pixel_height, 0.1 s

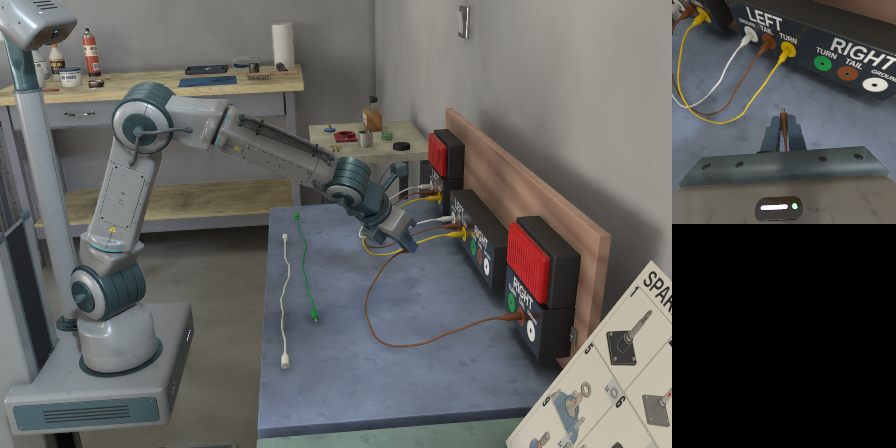R 123 509 1154, 52 74 43, 63 0 -77, 11. Base. Camera 589, -1 37 93, 100 4 0

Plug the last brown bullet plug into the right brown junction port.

R417244083500519500489 B500500500
